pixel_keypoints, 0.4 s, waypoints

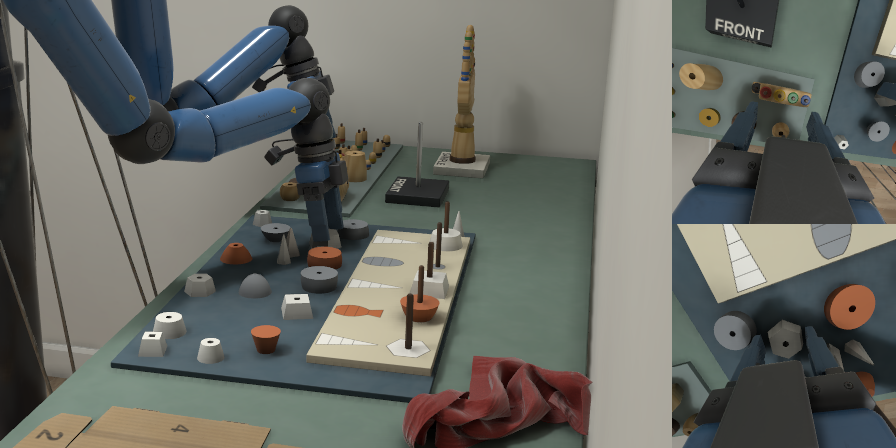R -14 7 1787, 15 96 26, -34 29 -89, 59. L -26 -166 2003, 29 93 24, -22 31 -92, 72. Base. Camera 1382, 1 -95 -32

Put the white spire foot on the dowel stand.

R480408501498500499484518502 B500500500
